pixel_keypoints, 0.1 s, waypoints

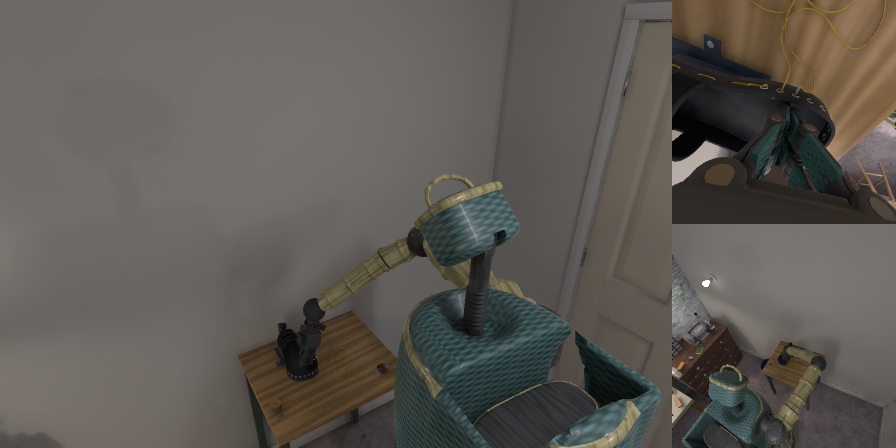R -117 538 1653, -16 93 32, 54 35 -76, 1. Camera 1313, -5 -89 -45

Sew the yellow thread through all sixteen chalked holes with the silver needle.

R473664500466702495468704500
